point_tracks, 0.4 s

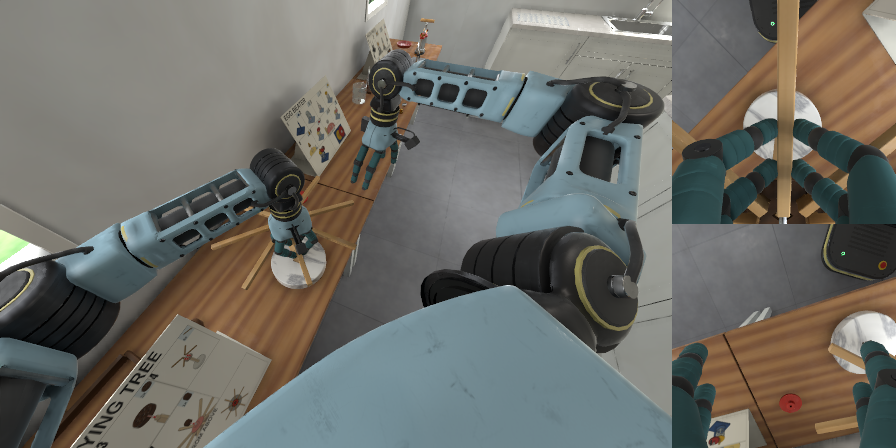R 103 -148 597, 0 59 81, -65 61 -44, 112, tips 18 -66 131, 19 67 131, -19 66 131, -19 -66 131. L -95 53 537, 0 59 80, -92 32 -24, 6, tips 19 12 130, 19 -10 130, -19 -11 130, -19 12 130. Base. Camera 738, 0 -58 -81
0: (381.2, 125.1, 0.500)
1: (387.4, 155.7, 0.626)
2: (358.8, 180.6, 0.567)
3: (0.018, -0.066, 0.131)
4: (0.019, 0.067, 0.131)
5: (-0.019, 0.066, 0.131)
6: (-0.019, -0.066, 0.131)
10: (287.0, 213.9, 0.441)
11: (290.2, 247.1, 0.534)
12: (300.8, 243.4, 0.541)
13: (0.019, 0.012, 0.130)
14: (0.019, -0.010, 0.130)
15: (-0.019, -0.011, 0.130)
16: (-0.019, 0.012, 0.130)
base: (0.000, 0.000, 0.000)

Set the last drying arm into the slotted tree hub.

0: (381.2, 125.1, 0.500)
1: (387.4, 155.7, 0.626)
2: (358.9, 180.6, 0.567)
4: (0.019, 0.066, 0.132)
10: (287.7, 216.7, 0.449)
11: (292.0, 248.5, 0.543)
12: (299.9, 245.7, 0.548)
13: (0.019, 0.002, 0.125)
14: (0.019, 0.007, 0.122)
15: (-0.019, 0.006, 0.122)
16: (-0.019, -0.007, 0.121)
